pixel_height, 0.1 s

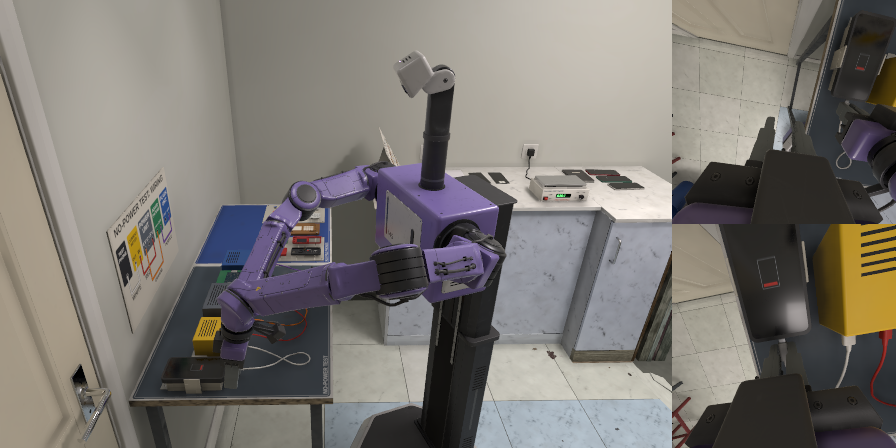R -262 893 925, -19 98 2, -1 -2 100, 11. L -232 790 787, -17 98 0, -1 0 100, 27. Base. Camera 944, 0 46 89, 100 0 0

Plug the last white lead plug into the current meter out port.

R233365050500500500489 L232375154 B500500500
